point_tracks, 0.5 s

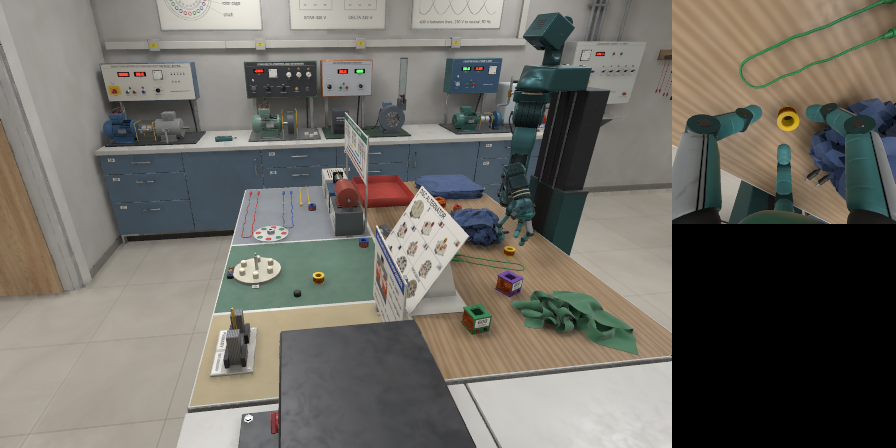R 665 51 1441, -4 90 43, -36 -41 84, 60, tips 0 -38 152, 33 19 153, -33 19 153. Base. Camera 752, -1 -91 -42
0: (520.4, 207.2, 1.390)
1: (520.7, 241.5, 1.408)
2: (504.7, 232.1, 1.475)
3: (0.000, -0.038, 0.152)
4: (0.033, 0.019, 0.153)
5: (-0.033, 0.019, 0.153)
base: (0.000, 0.000, 0.000)

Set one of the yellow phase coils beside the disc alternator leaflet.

0: (517.1, 208.8, 1.422)
1: (519.8, 242.0, 1.440)
2: (502.5, 233.5, 1.505)
3: (0.000, -0.039, 0.152)
4: (0.033, 0.020, 0.152)
